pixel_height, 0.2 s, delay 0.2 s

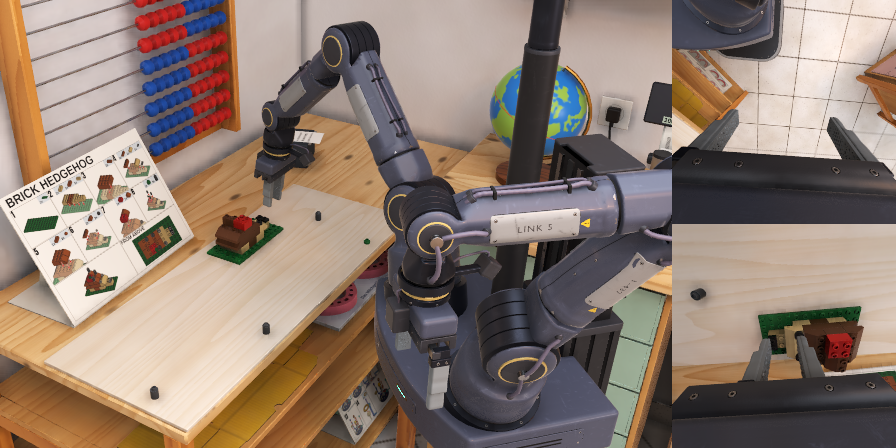R -140 899 1681, -12 99 6, -49 -1 -87, 31. L 119 683 805, 0 100 0, 26 0 -97, 110. Base. Camera 1021, 1 50 87, 100 -1 0

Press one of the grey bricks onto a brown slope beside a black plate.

R308188110495500490500 L418368338500500500500 B500500500
